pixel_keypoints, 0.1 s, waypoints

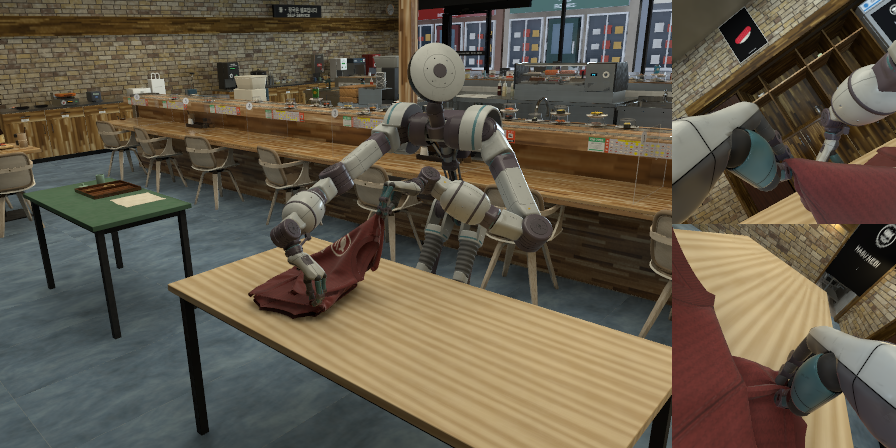R -74 262 1982, 5 95 30, 67 20 -72, 8, tips 21 43 154, 30 70 155, 6 73 155. L 172 -44 2075, -48 84 -24, 54 50 68, 0, tips 20 -46 153, 30 -64 155, 8 -55 151. Base. Camera 909, -4 -95 -30

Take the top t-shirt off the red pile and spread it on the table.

R475557499476604497479606501t500505500i500492499m500495500 L560440500548484502543477498t506464484i498528487m499504497 B500500500
